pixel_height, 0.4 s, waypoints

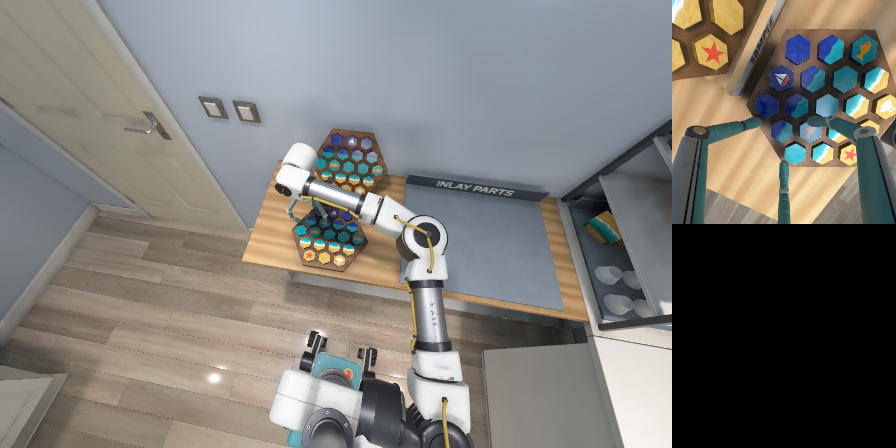R -92 812 471, 1 100 0, -17 0 -99, 81, tips 0 -46 200, 41 23 200, -41 24 199. Base. Camera 879, 0 88 47, 100 0 0

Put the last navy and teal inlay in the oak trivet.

R317210154500500500519t500490500i508504500m492505500 B500500500
